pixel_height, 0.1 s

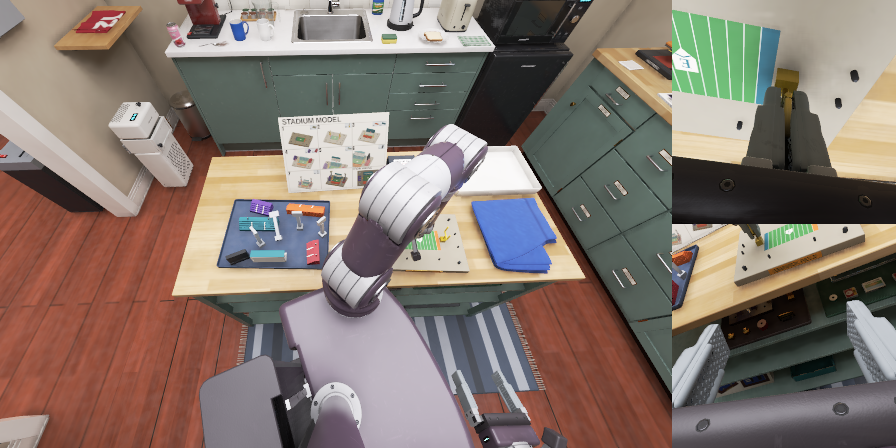R 329 668 -12, -7 40 92, 98 20 -1, 94. L 235 795 430, 1 94 34, -100 0 3, 8. Base. Head 67 60. Camera 857, 0 86 51, 100 0 0

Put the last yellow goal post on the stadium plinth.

R478377190 L399234062500500500492 B500500500 E499500
